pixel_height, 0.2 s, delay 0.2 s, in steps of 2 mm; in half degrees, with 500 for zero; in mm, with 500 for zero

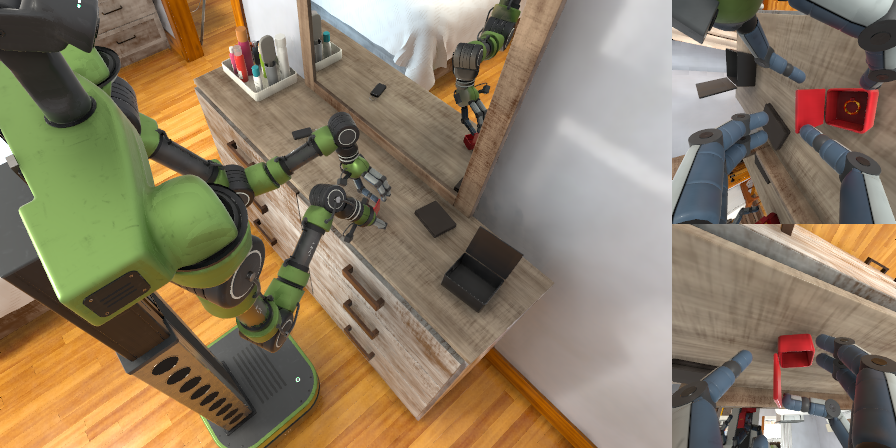R 68 1034 702, 20 89 42, -90 1 43, 69, tips 0 -44 145, 12 42 146, -12 43 146. L 106 982 755, 63 62 -47, -50 79 37, 34, tips 0 26 145, 12 -25 146, -12 -25 146. Camera 2055, -2 83 56, 100 2 0

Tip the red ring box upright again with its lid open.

R376250526494501499501t500500500i500500500m500501500 L381196537500500500501t500499500i500500500m500500500
